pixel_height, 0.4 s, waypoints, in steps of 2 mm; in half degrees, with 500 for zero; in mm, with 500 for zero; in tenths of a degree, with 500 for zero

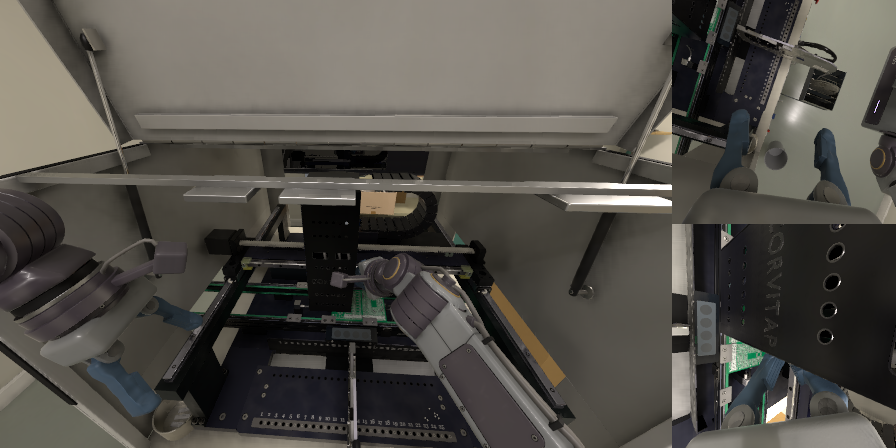R 53 363 384, -33 64 69, -29 -77 58, 0. L -185 252 143, 42 91 3, 4 1 -100, 72. Base. Camera 1505, 0 50 87, 100 0 0

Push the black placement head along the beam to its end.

R351276571500499500500 L168354626500500500500 B500500500
